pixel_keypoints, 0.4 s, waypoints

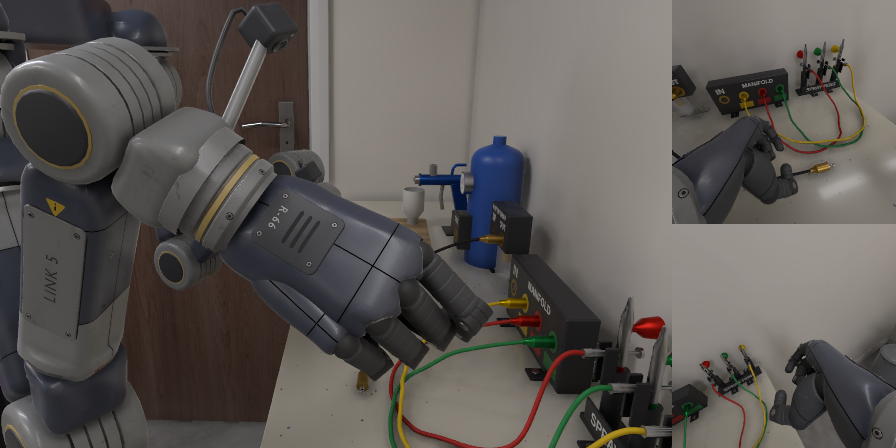R 60 61 344, 53 54 65, 66 22 -72, 16, tips 17 25 106, 17 69 107, 6 43 74, -10 40 66, -21 40 59. L 50 123 688, -2 96 -26, -100 -1 2, 11, tips 18 -28 105, 18 -64 105, 6 -44 73, -10 -40 65, -21 -39 59. Base. Camera 1179, 0 -96 -29

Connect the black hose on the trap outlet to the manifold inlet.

R491486503566618506614651497t500500500i499501500m500500499r500500499l500500500 L531541471513676471542678467t500504501i499495503m500500500r500500501l500500500 B500500500
